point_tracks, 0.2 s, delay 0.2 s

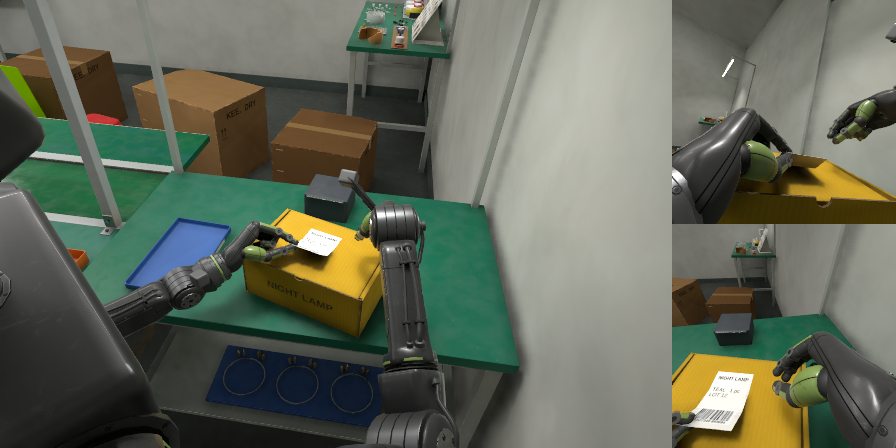R 53 17 845, -44 40 81, 62 -52 59, 3, tips 15 38 124, 23 56 126, 6 56 125, -10 40 66, -21 39 60. L -90 43 870, 95 13 28, -9 98 -16, 0, tips 15 -43 122, 17 -52 125, 6 -45 63, -10 -43 56, -22 -42 50. Base. Camera 716, 4 -79 -62
0: (395.9, 205.7, 0.748)
1: (358.7, 234.9, 0.838)
2: (365.5, 228.7, 0.852)
3: (0.015, 0.038, 0.124)
4: (0.023, 0.056, 0.126)
5: (0.006, 0.056, 0.125)
6: (-0.010, 0.040, 0.066)
7: (-0.021, 0.039, 0.060)
10: (230.5, 236.6, 0.836)
11: (290.2, 248.9, 0.869)
12: (291.2, 239.1, 0.872)
13: (0.015, -0.043, 0.122)
14: (0.017, -0.052, 0.125)
15: (0.006, -0.045, 0.063)
16: (-0.010, -0.043, 0.056)
17: (-0.022, -0.042, 0.050)
base: (0.000, 0.000, 0.000)

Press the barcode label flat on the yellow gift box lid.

0: (395.9, 205.7, 0.748)
1: (358.7, 234.8, 0.838)
2: (365.4, 228.7, 0.851)
10: (231.1, 237.1, 0.837)
11: (290.7, 249.3, 0.869)
12: (291.8, 239.5, 0.873)
13: (0.022, -0.068, 0.109)
14: (0.024, -0.021, 0.106)
16: (-0.010, -0.043, 0.055)
17: (-0.021, -0.041, 0.051)
